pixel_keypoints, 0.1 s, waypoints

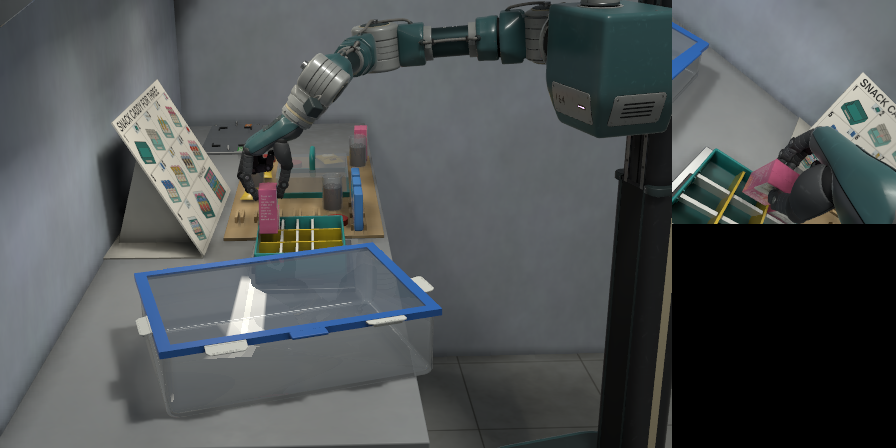R -122 -58 1668, 2 94 33, -100 2 -2, 25, tips 15 27 125, 24 66 126, 6 66 126, -10 41 65, -21 40 58. Base. Camera 644, -2 -94 -33

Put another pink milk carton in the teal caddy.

R428362503442459503421459503t500503500i500499500m500499499r500500500l500500500 B500500500
